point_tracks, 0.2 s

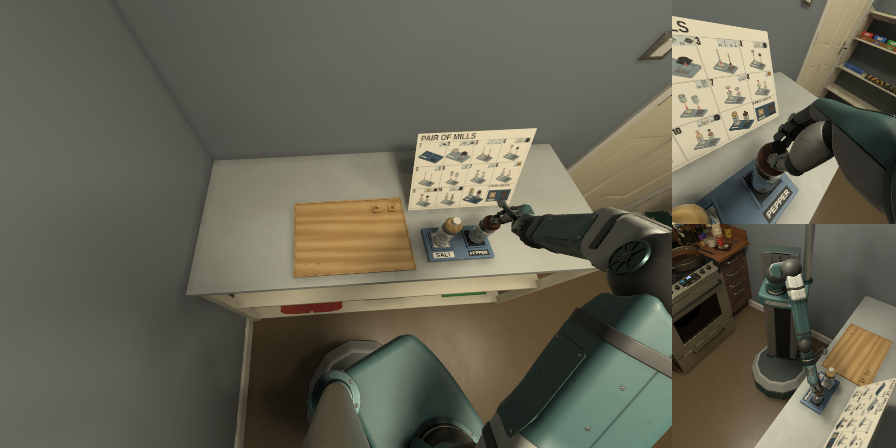R 519 -19 805, -19 11 98, 88 -42 22, 19, tips 15 28 124, 24 63 126, 6 63 125. Base. Head 62 62. Camera 885, 0 -47 -88
0: (533.4, 211.1, 0.688)
1: (492.9, 219.6, 0.801)
2: (502.0, 214.5, 0.810)
3: (0.015, 0.028, 0.124)
4: (0.024, 0.063, 0.126)
5: (0.006, 0.063, 0.125)
base: (0.000, 0.000, 0.000)
head: (1.083, 1.081)

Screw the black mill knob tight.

0: (533.7, 215.4, 0.688)
1: (494.3, 218.6, 0.803)
2: (500.4, 215.9, 0.808)
3: (0.016, 0.032, 0.123)
4: (0.024, 0.061, 0.125)
5: (0.006, 0.061, 0.124)
